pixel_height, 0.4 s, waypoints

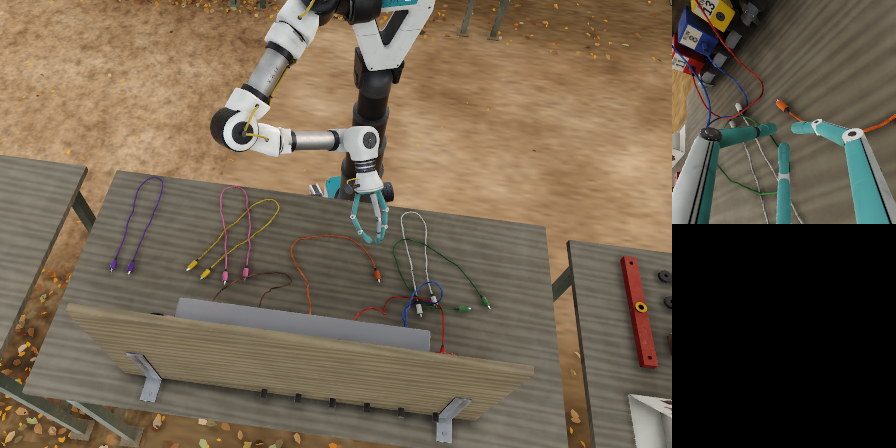R 191 1349 791, 19 71 -68, -20 70 68, 23, tips 0 -17 199, 16 9 200, -15 9 200. Base. Camera 1426, 5 85 53, 100 -5 0

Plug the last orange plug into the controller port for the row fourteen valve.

R375259045500502500480t500505500i496497500m504498500 B500500500
